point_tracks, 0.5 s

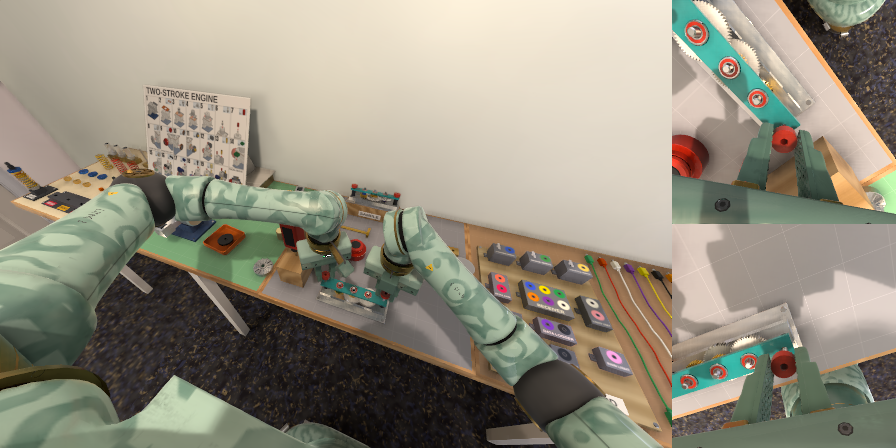R 116 161 521, -2 71 70, 89 34 -32, 21. L -26 125 557, 0 71 71, -96 20 -21, 21. Base. Head 20 45. Camera 560, 0 -71 -71
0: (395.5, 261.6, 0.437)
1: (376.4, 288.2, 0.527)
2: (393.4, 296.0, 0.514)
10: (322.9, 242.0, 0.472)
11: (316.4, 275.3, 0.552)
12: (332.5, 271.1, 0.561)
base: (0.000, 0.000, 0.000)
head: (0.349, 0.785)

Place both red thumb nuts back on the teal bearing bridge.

0: (394.6, 264.7, 0.444)
1: (379.9, 292.3, 0.532)
2: (388.5, 296.3, 0.525)
10: (323.1, 244.7, 0.478)
11: (320.6, 276.2, 0.561)
12: (328.7, 274.1, 0.565)
